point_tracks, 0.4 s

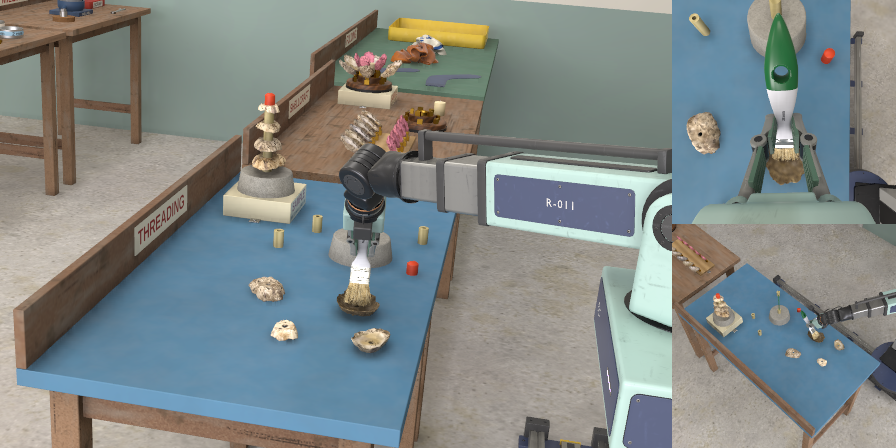R 50 42 1755, 0 57 82, 99 9 -5, 19. Base. Camera 730, 7 -94 -33
0: (363.8, 208.0, 1.656)
1: (351.5, 244.6, 1.756)
2: (372.3, 246.5, 1.753)
base: (0.000, 0.000, 0.000)

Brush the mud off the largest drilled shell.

0: (363.5, 207.2, 1.656)
1: (356.1, 244.2, 1.756)
2: (366.9, 245.2, 1.754)
